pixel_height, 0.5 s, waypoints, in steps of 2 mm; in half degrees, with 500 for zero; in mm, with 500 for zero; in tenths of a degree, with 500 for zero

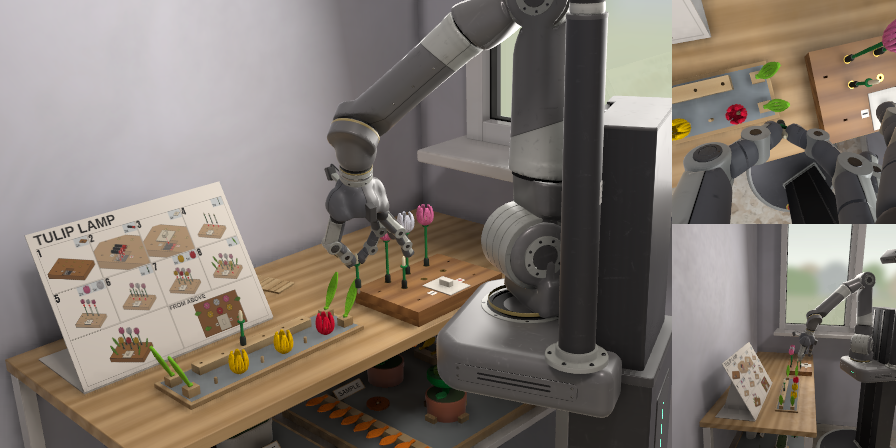R 1 649 1669, -4 95 30, 89 -10 44, 1, tips 0 -13 175, 30 100 174, 0 11 177, -30 97 176. Base. Camera 1608, -2 33 94, 100 6 0

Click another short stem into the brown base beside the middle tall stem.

R401237478501500499499t500509496i500494502m500485493r500498500 B500500500
